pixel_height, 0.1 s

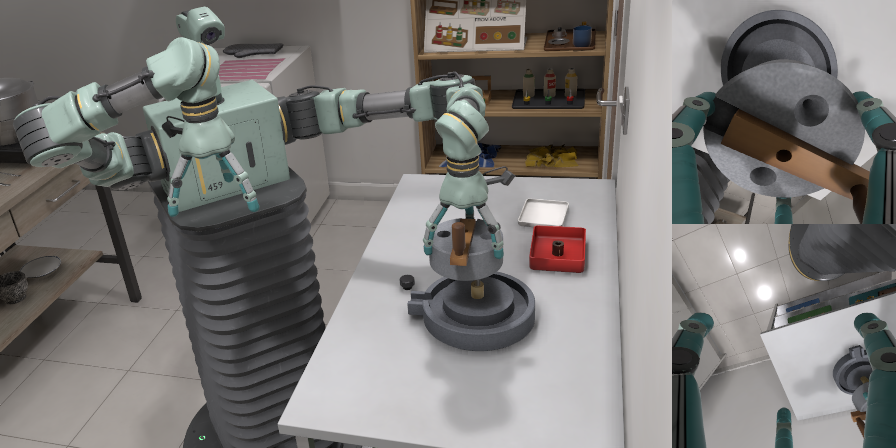R -274 560 1167, 0 100 0, 91 0 42, 142, tips 0 -82 147, 71 41 147, -71 41 147. L 168 749 1248, 0 100 0, 70 0 -71, 135, tips 0 76 147, 65 -37 147, -65 -38 147. Base. Camera 953, -6 48 88, 99 11 0

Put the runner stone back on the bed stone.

R216194394500500500500 L474233206500500500485t500455502i437535489m563537489 B500500500
